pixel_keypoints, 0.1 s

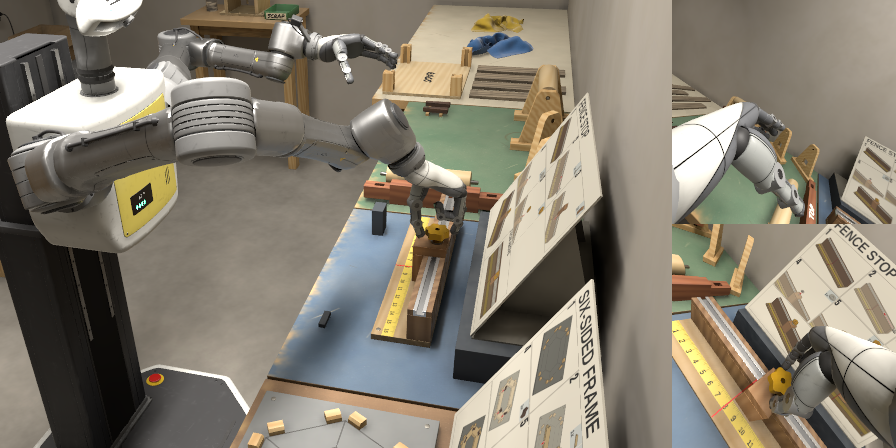R 183 8 1265, 1 88 48, 99 -7 9, 29, tips 13 19 134, 16 82 136, 7 48 77, -11 44 69. L 82 -367 1634, 55 69 -48, -84 45 -31, 104, tips 9 10 133, 25 -112 135, 6 -113 135, -11 -113 131. Base. Camera 750, -2 -87 -49

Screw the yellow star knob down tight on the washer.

R603414499590509494610500505t500500500i500500500m500500502r500499503 L506221500512280500555250500
